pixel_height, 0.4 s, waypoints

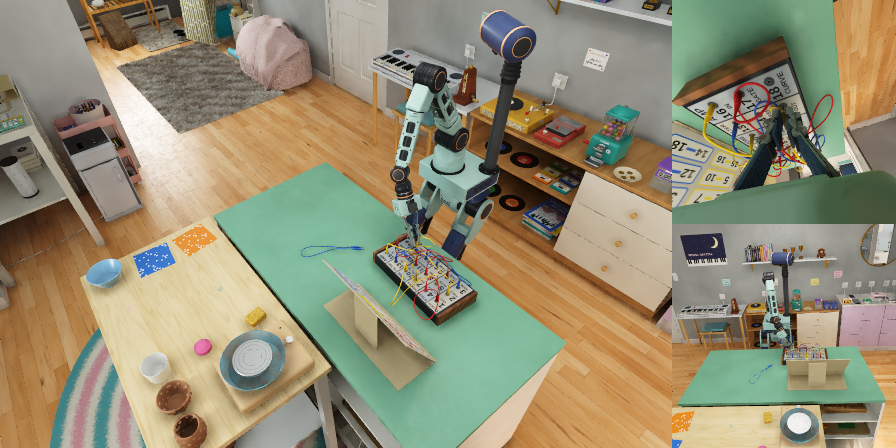R 240 1246 1210, 20 88 -42, 90 0 43, 8. Base. Camera 1342, -4 68 73, 100 6 0

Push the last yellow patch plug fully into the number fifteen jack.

R414241088500500500492
